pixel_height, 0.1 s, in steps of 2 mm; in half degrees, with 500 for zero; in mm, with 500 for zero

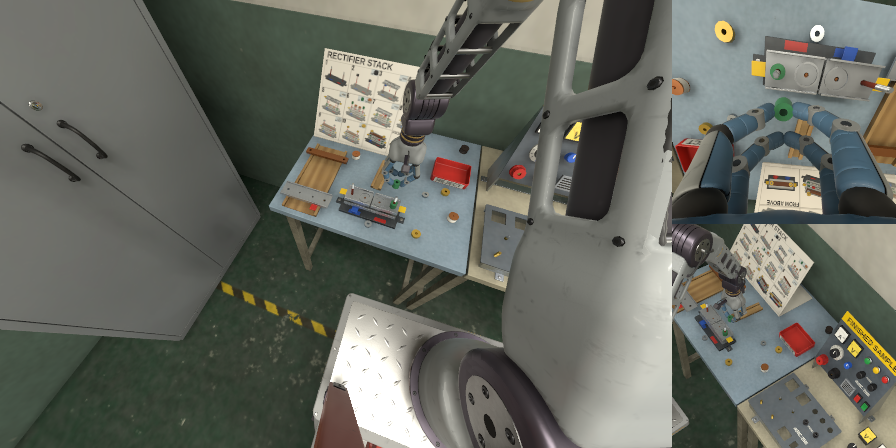R 189 551 465, 1 100 1, -98 0 21, 15, tips 18 -16 146, 18 15 146, -18 6 143, -18 -6 143. Camera 1502, 0 88 48, 100 0 0

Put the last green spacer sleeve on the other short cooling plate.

R380173480500508500485t500511495i500485493m500495498r500505498
